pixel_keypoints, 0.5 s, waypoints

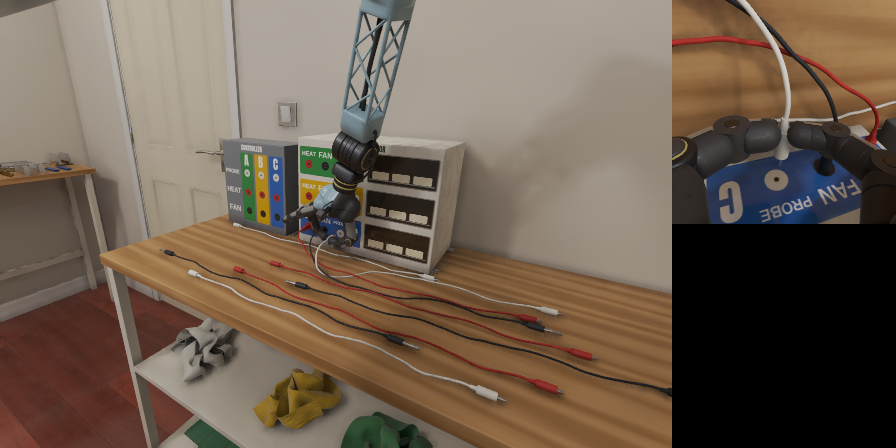R -24 48 913, -25 78 58, -81 -50 32, 4, tips 0 -14 156, 30 126 156, 0 12 159, -30 126 155. Camera 1222, 3 -94 -33

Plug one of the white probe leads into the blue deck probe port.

R502473510494526511490523508t500519488i500500500m500470478r500500501
